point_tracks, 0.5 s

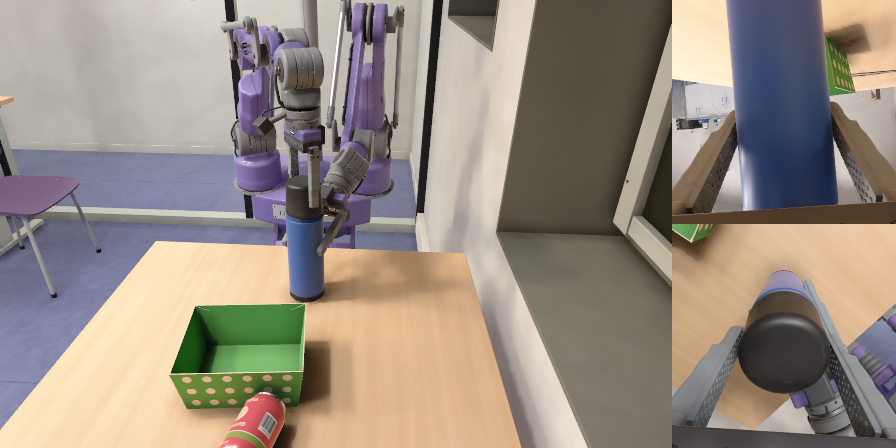R -63 -60 960, 0 88 47, -51 -41 76, 72. L -66 43 1009, -41 75 -52, 89 21 -40, 73. Camera 634, 0 -88 -47
0: (301.1, 133.5, 0.904)
1: (314.0, 201.2, 0.925)
2: (292.8, 184.4, 0.995)
10: (327.5, 201.5, 1.071)
11: (322.8, 248.8, 0.990)
12: (284.2, 238.6, 1.027)

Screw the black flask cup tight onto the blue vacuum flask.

0: (301.7, 134.9, 0.904)
1: (291.8, 201.7, 0.928)
2: (314.7, 186.8, 0.991)
10: (319.4, 200.4, 1.078)
11: (323.6, 246.8, 0.999)
12: (285.7, 241.5, 1.019)
